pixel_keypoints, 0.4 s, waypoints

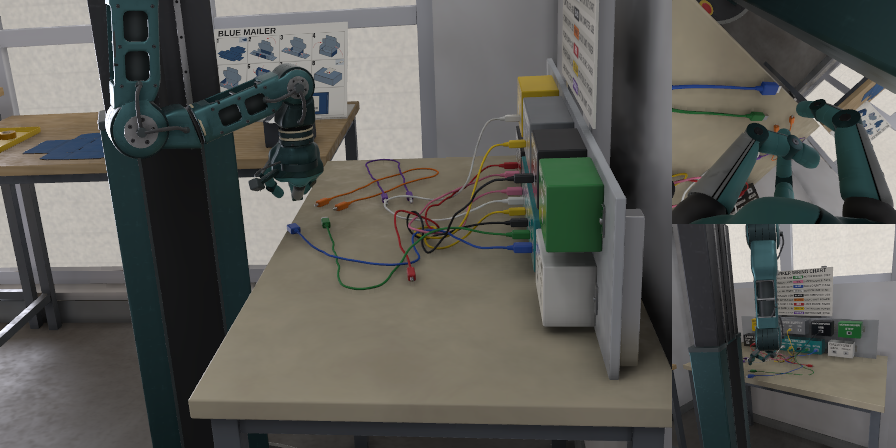R -80 -53 1607, -9 52 85, -22 -84 50, 37, tips 0 29 107, 22 13 153, -22 13 152. Base. Camera 554, -7 -94 -33

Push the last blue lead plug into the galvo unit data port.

R469454523464528520454488520t500500500i500500500m500500500 B500500500
